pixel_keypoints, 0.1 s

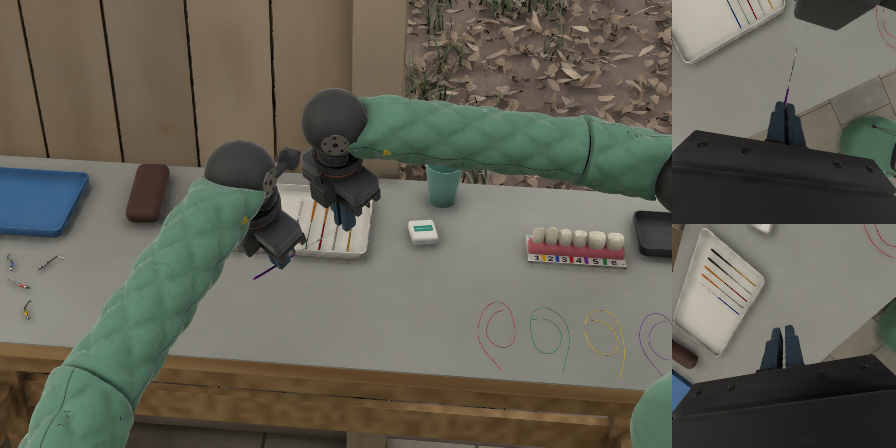R 13 -7 1527, 7 61 79, 70 53 -47, 6. L -79 46 1450, 18 51 84, 71 53 -47, 2. Camera 1069, 0 -80 -59

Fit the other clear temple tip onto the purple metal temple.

R502412500503486499513496501 L422482500451557498434539502
